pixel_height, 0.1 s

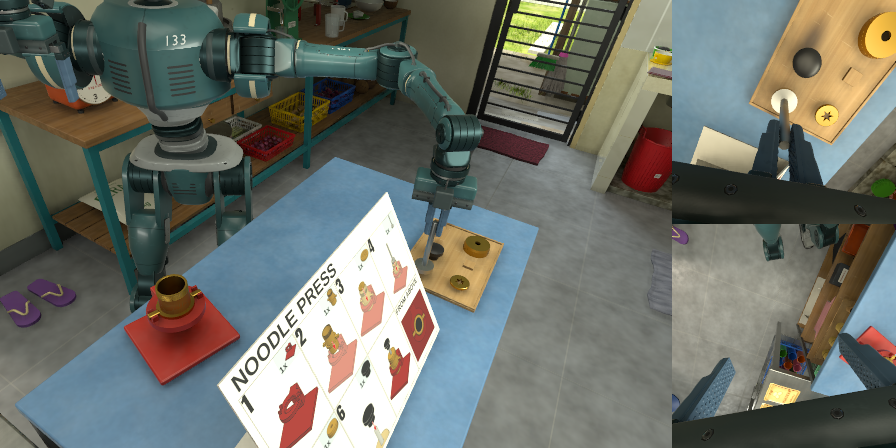R -498 314 733, 0 100 0, 100 0 5, 110. L 233 527 687, 0 100 0, 97 0 -25, 12. Base. Camera 662, 4 61 79, 100 -7 0

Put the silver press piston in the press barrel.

R034091349 L431209182500500500489 B500500500
